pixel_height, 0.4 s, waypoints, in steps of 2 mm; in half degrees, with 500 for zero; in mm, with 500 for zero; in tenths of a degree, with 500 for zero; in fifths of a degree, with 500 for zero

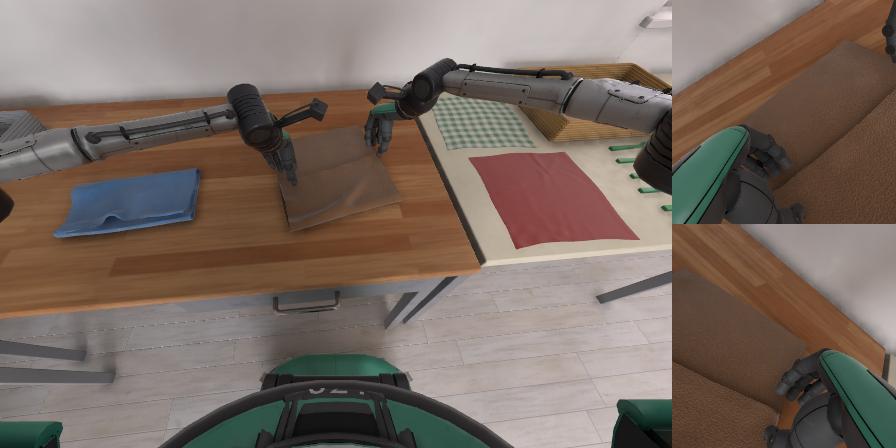R 101 421 512, -11 99 -13, -35 8 93, 36, tips 15 22 124, 21 72 125, 4 72 125, -13 73 122, -28 74 109. L -103 420 420, 15 98 -11, 20 -14 -97, 39, tips 15 -20 124, 21 -74 125, 4 -74 125, -13 -74 122, -28 -77 110. Base. Head 0 49. Camera 1267, 0 84 55, 100 0 0

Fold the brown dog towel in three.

R367133432508491496501t500499500i500501500m500501500r500501500l500501500 L283152434507506506501t500500500i500500500m500500500r500500500l500500500 B500500500 E499499
